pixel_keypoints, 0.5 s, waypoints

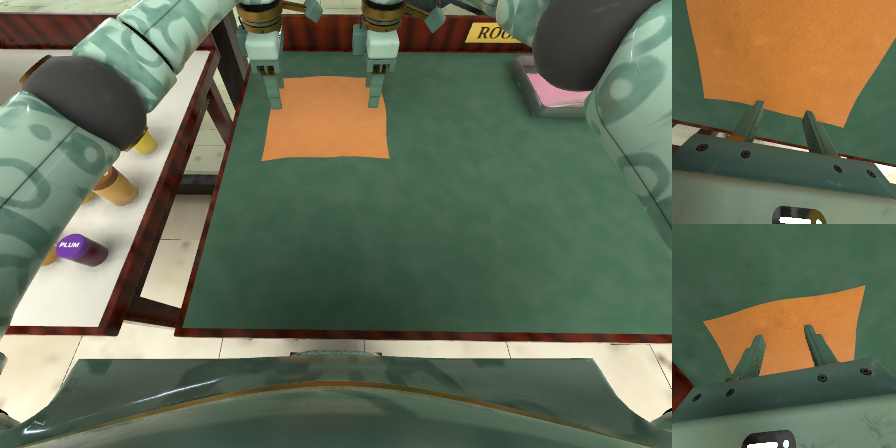R 75 -274 524, 0 46 89, 3 89 -46, 55. L -120 -271 521, -1 46 89, 3 89 -46, 55. Base. Head 0 63. Camera 1220, 0 -45 -89

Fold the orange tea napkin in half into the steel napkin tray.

R540234576530306559534340563 L432238574442343562445308558 B500500500
